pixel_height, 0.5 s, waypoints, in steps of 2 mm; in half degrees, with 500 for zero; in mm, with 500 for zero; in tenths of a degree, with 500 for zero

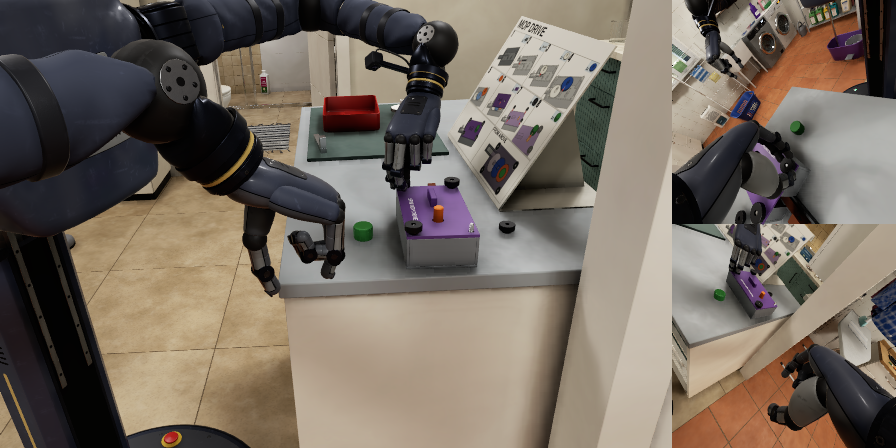R -46 280 449, 0 100 0, 90 0 43, 27, tips 15 17 124, 15 75 125, 6 43 74, -10 41 66, -21 39 59. L 94 335 821, 0 100 0, 46 -1 89, 15, tips 15 -31 124, 24 -60 126, 6 -64 125, -10 -40 59, -21 -40 53. Base. Camera 1286, -2 45 89, 100 4 0

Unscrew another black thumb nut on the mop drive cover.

R300273503500500500499t500500500i500500500m500500500l500499499 L401178475500427500485t501486496i498508497m500506498r500499498l500498498 B500500500
